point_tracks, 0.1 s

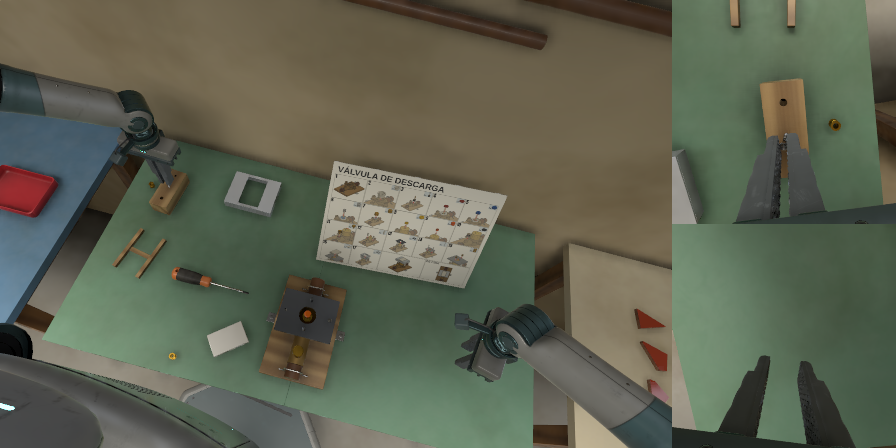R 287 291 885, -9 45 89, 48 -76 43, 31. L -460 -123 1076, -10 45 89, -96 -28 3, 8. Base. Camera 1037, 10 -44 -89
0: (487.5, 344.7, 0.778)
1: (460.1, 364.5, 0.874)
2: (467.8, 343.9, 0.896)
10: (151.2, 150.7, 0.969)
11: (160.1, 176.2, 1.076)
12: (169.8, 179.1, 1.075)
base: (0.000, 0.000, 0.000)

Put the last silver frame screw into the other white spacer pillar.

0: (487.4, 344.7, 0.778)
1: (460.1, 364.5, 0.874)
2: (467.7, 343.9, 0.896)
10: (148.6, 145.4, 0.950)
11: (159.3, 172.2, 1.058)
12: (166.4, 174.3, 1.057)
